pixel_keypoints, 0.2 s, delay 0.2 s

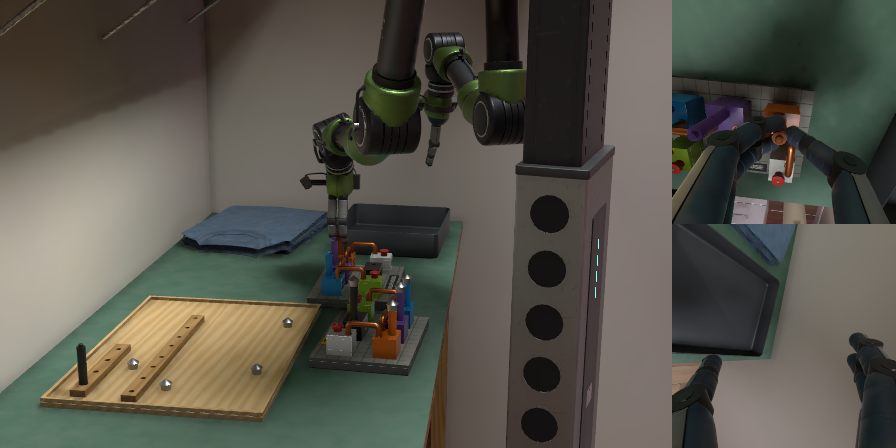R 202 -212 2374, -21 47 86, -19 -88 44, 126, tips 0 -75 146, 12 74 147, -12 74 147. L 9 24 2178, 0 98 20, 16 -20 97, 1, tips 0 9 145, 12 -8 146, -12 -11 146. Base. Camera 1481, 0 -97 -25

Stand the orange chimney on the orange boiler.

R600319500t500500500i500500500m500500500 L503434500504514501502518499t500502500i500498500m500499500
